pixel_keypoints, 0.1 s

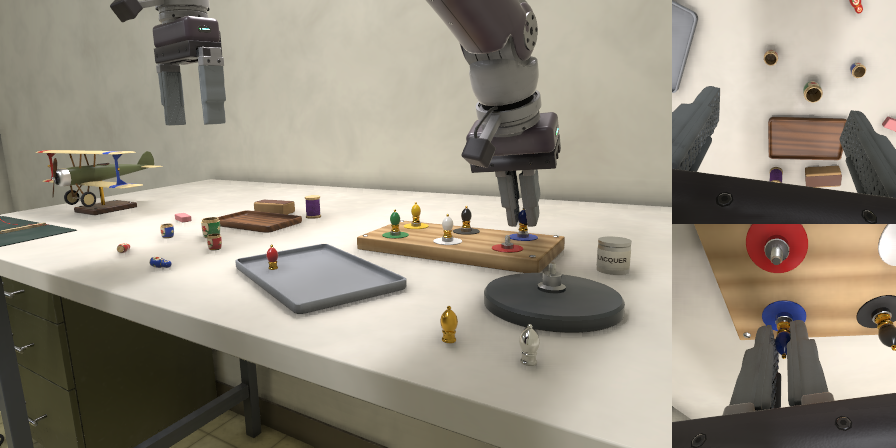R 235 -14 656, 29 83 48, -86 0 51, 12. L -197 -150 722, 4 98 21, -71 -12 70, 94. Camera 188, -4 -98 -21

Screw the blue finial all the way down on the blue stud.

R672354501691487502678480501 L349201500
